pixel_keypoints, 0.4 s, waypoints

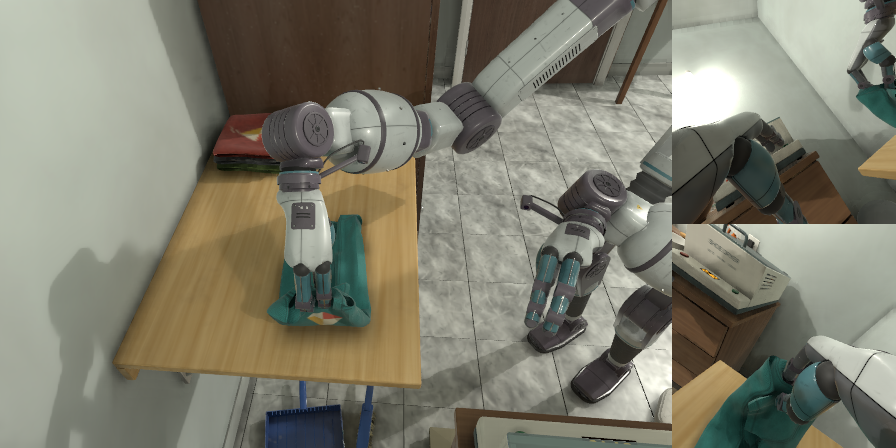R -26 110 703, 6 79 61, -4 62 -79, 0, tips 22 50 151, 30 70 154, 6 68 153. L 309 141 679, -36 93 -1, 36 14 92, 114, tips 22 10 153, 30 -125 155, 6 -126 154. Base. Camera 1491, -7 -69 -72

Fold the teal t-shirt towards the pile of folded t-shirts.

R475477526484558524483571525t502522491i499484494m501495498 L726526501697632503702639497t500500500m500500500 B500500500
